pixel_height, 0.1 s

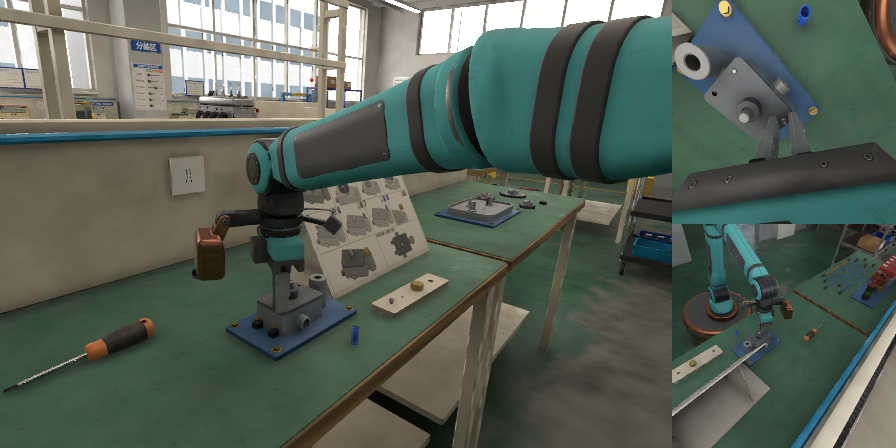R -80 319 614, 0 100 0, 37 0 -93, 15. Camera 390, 1 28 96, 100 -4 0

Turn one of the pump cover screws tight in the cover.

R280300071500457500500
